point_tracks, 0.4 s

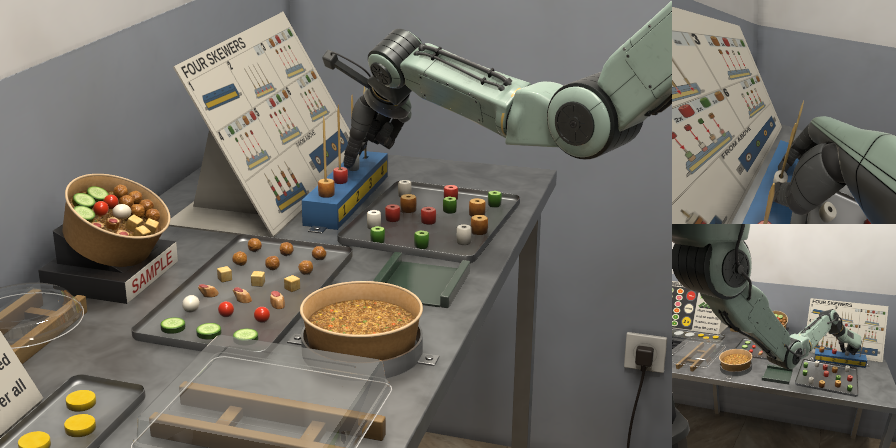R 32 -119 1879, -37 79 48, 35 -36 86, 8, tips 19 36 148, 21 74 150, 8 54 75, -14 52 67. Base. Camera 672, -2 -93 -38
0: (381.9, 92.5, 1.821)
1: (351.0, 155.3, 1.867)
2: (356.6, 150.2, 1.892)
3: (0.019, 0.036, 0.148)
4: (0.021, 0.074, 0.150)
5: (0.008, 0.054, 0.075)
6: (-0.014, 0.052, 0.067)
base: (0.000, 0.000, 0.000)

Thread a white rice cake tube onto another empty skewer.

0: (387.4, 88.6, 1.817)
1: (355.8, 152.4, 1.859)
2: (362.4, 146.1, 1.889)
3: (0.020, 0.032, 0.149)
4: (0.020, 0.078, 0.149)
5: (0.008, 0.054, 0.076)
6: (-0.014, 0.051, 0.068)
